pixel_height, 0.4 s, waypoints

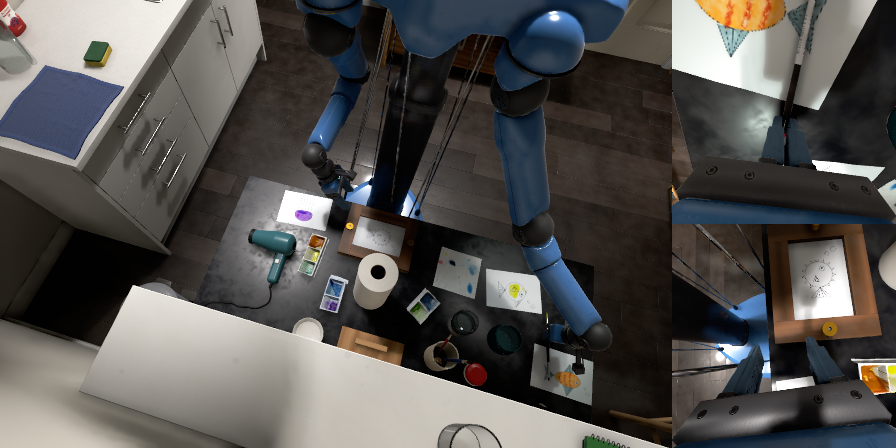R 55 1159 610, 47 87 -16, -20 -7 -98, 60. L 685 1229 167, 3 99 14, -98 0 20, 8. Base. Camera 1244, 1 91 40, 100 -2 0

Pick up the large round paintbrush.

R346197086 L551334036499500500492 B500500500
